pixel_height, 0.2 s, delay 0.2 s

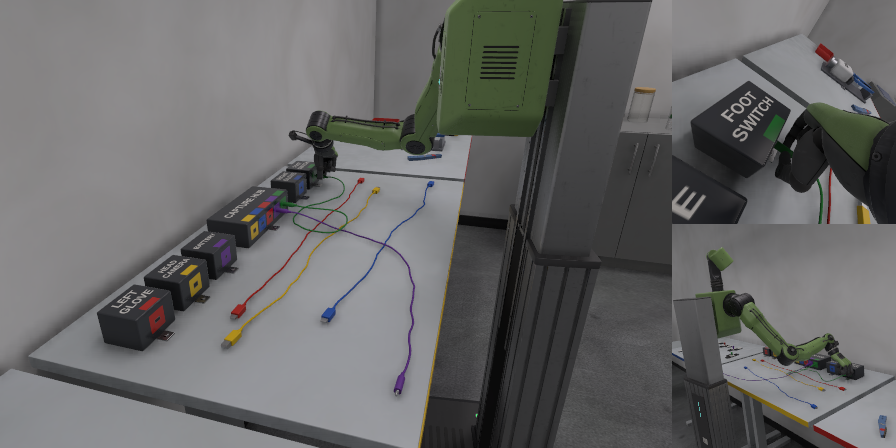R -48 495 1448, -5 100 -3, 25 4 97, 0, tips 17 36 105, 19 56 107, 7 45 63, -10 43 56. Base. Camera 517, 0 41 91, 100 1 0

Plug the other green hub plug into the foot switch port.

R317178024498499501500t506524485i507476478m500500500r500500500 B500500500
